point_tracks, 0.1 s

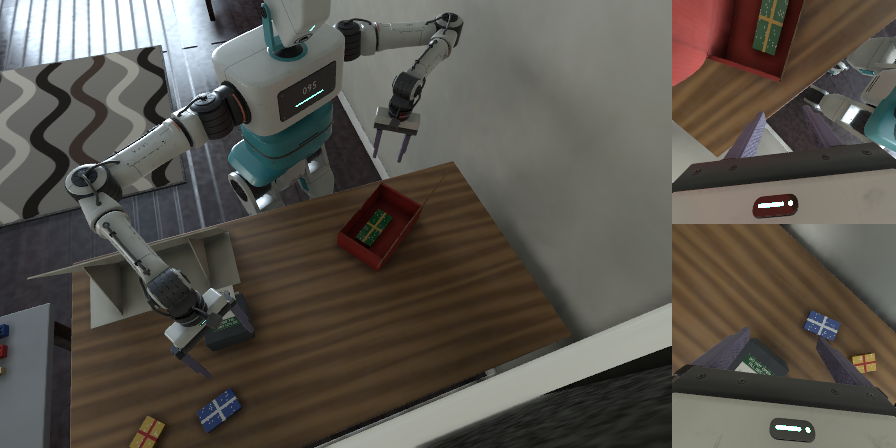R -260 300 872, 22 69 69, -61 65 -45, 125. L 169 -225 1191, -8 56 82, -98 -19 3, 70. Base. Camera 1042, 3 -52 -85
0: (203.0, 323.4, 0.788)
1: (248.4, 324.7, 0.904)
2: (203.2, 373.4, 0.839)
10: (394.4, 125.7, 1.092)
11: (373.0, 151.8, 1.192)
12: (400.0, 156.9, 1.189)
base: (0.000, 0.000, 0.000)

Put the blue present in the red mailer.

0: (190.8, 342.6, 0.771)
1: (240.5, 346.0, 0.879)
2: (188.7, 392.6, 0.820)
10: (394.4, 125.7, 1.092)
11: (373.0, 151.9, 1.192)
12: (400.0, 156.9, 1.189)
